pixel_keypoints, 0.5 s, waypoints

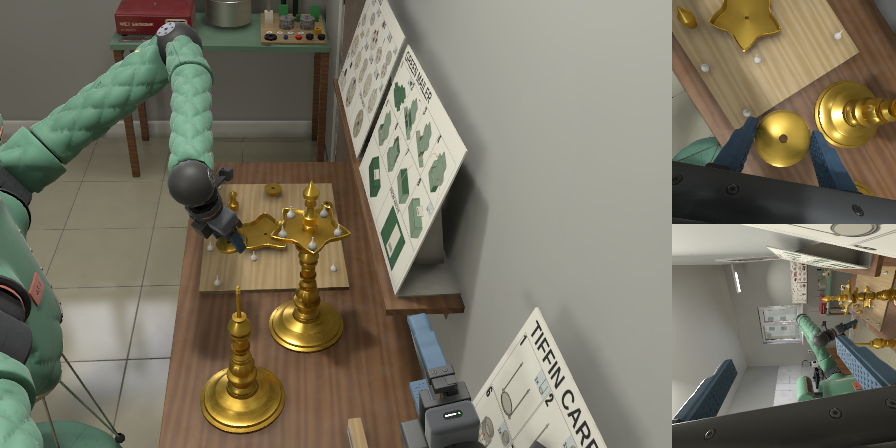R 93 151 734, -19 -64 74, 9 74 67, 110. L -230 35 1425, 21 54 81, 77 41 -48, 57. Camera 1087, 5 -80 -59

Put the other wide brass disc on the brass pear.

R618847499 L364456376398537363391505378
